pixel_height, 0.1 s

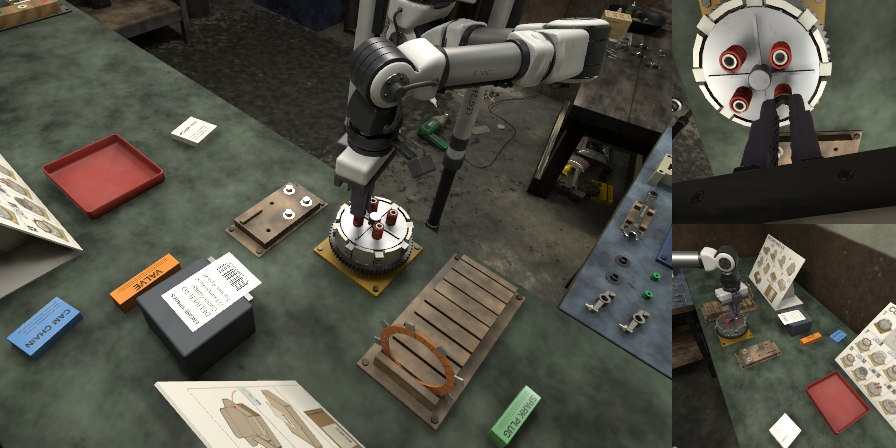R 73 491 486, 0 100 0, -50 0 -87, 11. Base. Camera 610, 5 74 67, 100 -7 0

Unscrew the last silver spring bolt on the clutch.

R359204119500441500489 B500500500
